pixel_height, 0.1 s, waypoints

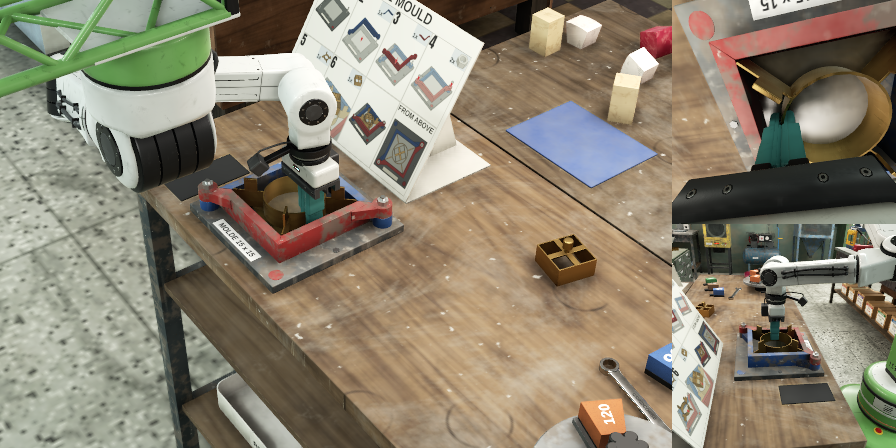R -51 1119 1392, 0 100 0, -58 0 81, 4. Base. Camera 1164, -1 63 77, 100 1 0

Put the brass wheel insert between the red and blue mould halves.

R311215044500500500513 B500500500
